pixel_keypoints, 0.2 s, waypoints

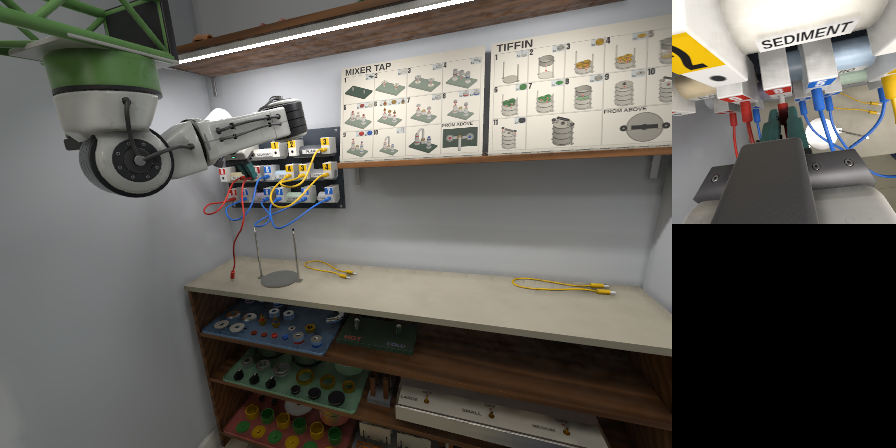R -320 -184 1150, 26 63 73, 93 2 -36, 14. Base. Camera 476, -7 -96 -26

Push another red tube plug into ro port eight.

R401388509414425506419425510 B500500500
